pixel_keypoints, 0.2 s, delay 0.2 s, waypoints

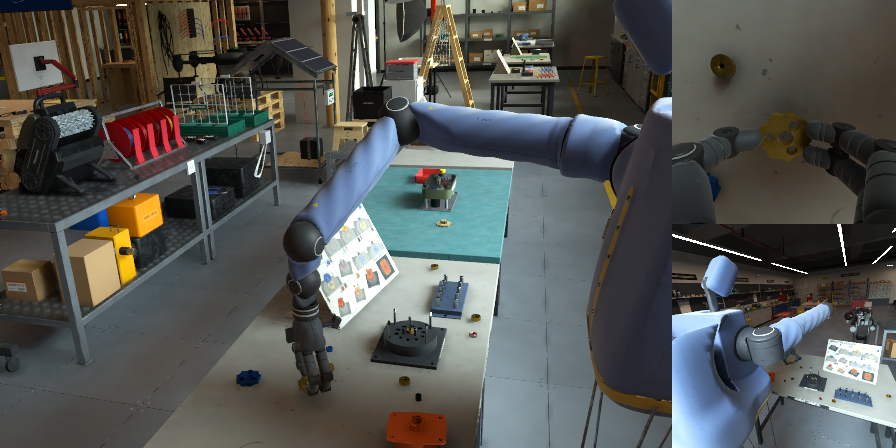R -60 373 1454, 4 94 34, 38 30 -87, 46, tips 0 -36 161, 15 33 161, -15 33 160. Base. Camera 871, -5 -94 -33

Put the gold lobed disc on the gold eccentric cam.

R476648499474707495482724504t500518492i500487495m500488496 B500501500
